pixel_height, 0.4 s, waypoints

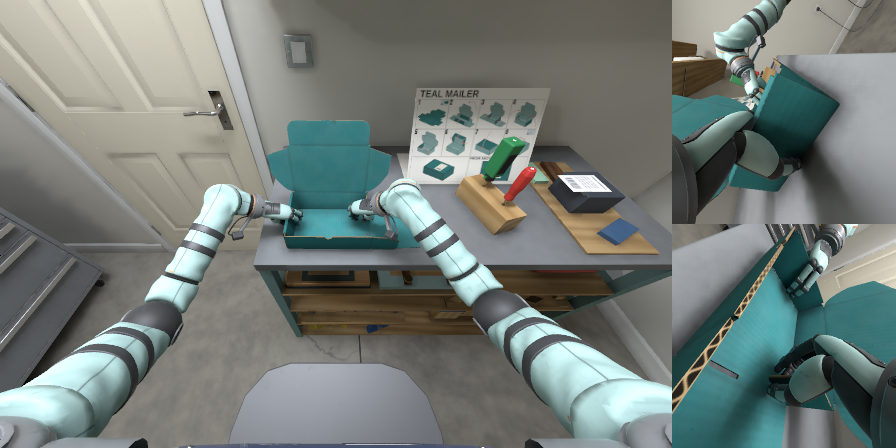R 76 524 445, 10 94 33, -93 -3 36, 16, tips 12 25 104, 18 53 105, 4 54 105. L -132 527 431, 22 92 33, -97 24 -2, 14, tips 13 -26 105, 18 -52 106, 3 -53 105. Base. Head 0 46. Camera 544, 0 78 63, 100 0 0

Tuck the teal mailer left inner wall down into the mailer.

R360218020500500500499t500500500i500500499m500500500 L292225002503500502498t500498500i500500500m500501500 B500500500 E500500
